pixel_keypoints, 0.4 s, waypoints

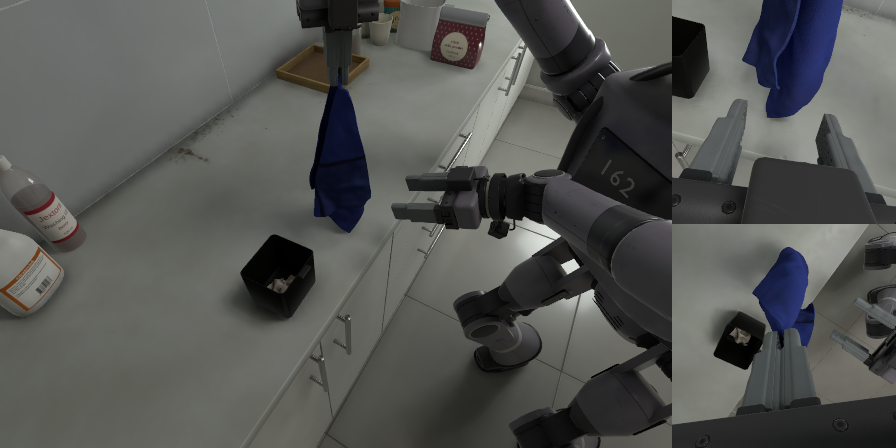R 2 -211 535, 2 65 76, 98 -16 12, 4. L 120 -45 643, -82 -4 58, 43 -71 56, 60. Camera 599, -4 -65 -76

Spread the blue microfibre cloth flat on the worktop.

R499135500493274502507273497 L636461494571438497554486496
